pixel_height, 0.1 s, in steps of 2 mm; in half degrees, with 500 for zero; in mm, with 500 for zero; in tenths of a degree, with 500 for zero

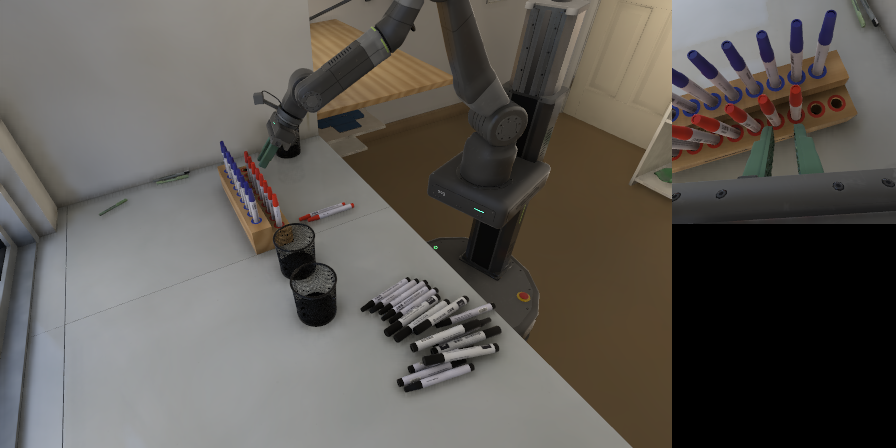R -220 567 928, -57 80 -17, -26 3 97, 20. Base. Camera 1503, -3 65 76, 100 4 0

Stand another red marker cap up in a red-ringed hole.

R270161470503496484500 B500500500
